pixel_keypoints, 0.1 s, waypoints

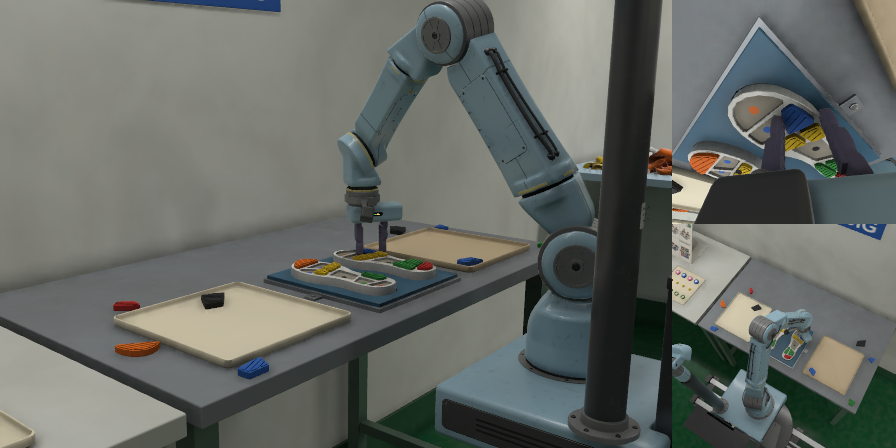R 52 46 1449, 1 98 21, 96 -7 27, 36. Base. Camera 382, 0 -98 -20

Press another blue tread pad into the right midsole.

R525444500512535500539532500 B500501500
